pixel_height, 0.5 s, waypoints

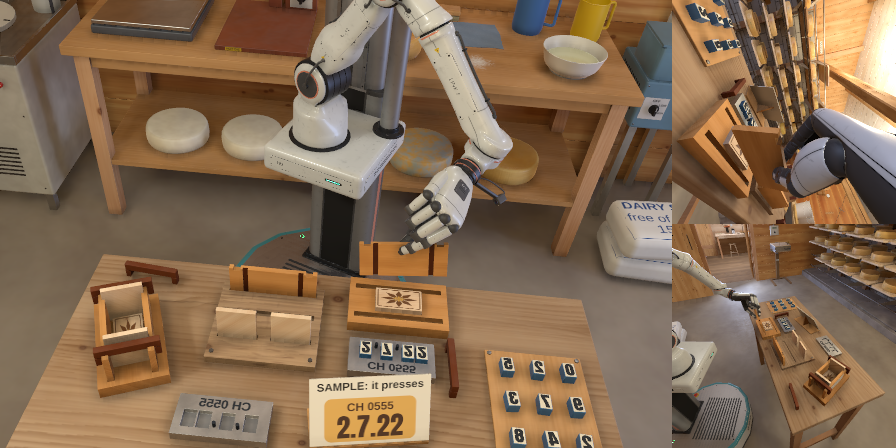R 206 933 1001, -71 69 -17, -9 -32 -94, 0, tips 21 53 176, 23 79 178, 9 64 89, -14 60 80, -31 59 73. Base. Camera 1074, 4 66 75, 100 -6 0

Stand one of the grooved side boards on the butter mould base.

R404247131500500499501t504534485i507466484m500500500r499500500l501500500 B500500500
